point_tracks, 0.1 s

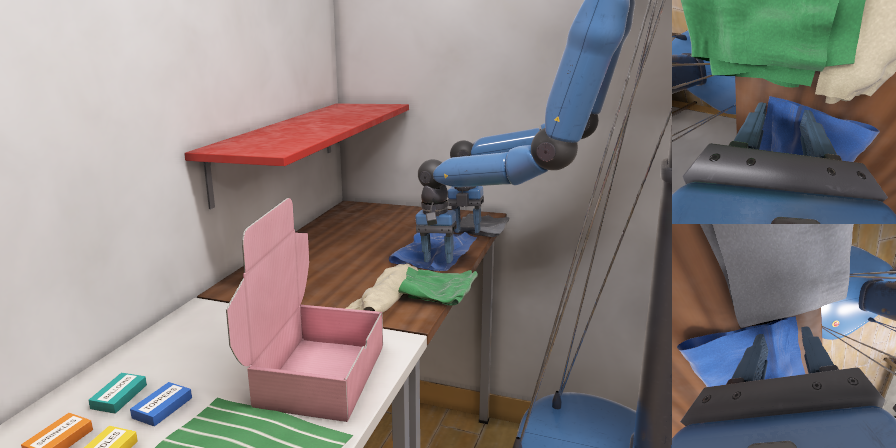R 389 11 1880, 11 95 28, 90 2 -44, 49. L 269 87 1669, 11 95 28, -90 -2 43, 49. Base. Camera 642, -5 -95 -31
0: (464.3, 187.5, 1.847)
1: (455.1, 226.6, 1.895)
2: (478.1, 227.1, 1.865)
10: (434.4, 212.2, 1.636)
11: (424.8, 255.4, 1.684)
12: (450.4, 256.6, 1.654)
base: (0.000, 0.000, 0.000)

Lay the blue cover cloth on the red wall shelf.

0: (464.0, 181.9, 1.842)
1: (454.9, 221.2, 1.890)
2: (478.0, 221.6, 1.860)
10: (434.3, 205.7, 1.630)
11: (424.7, 249.2, 1.679)
12: (450.3, 250.3, 1.648)
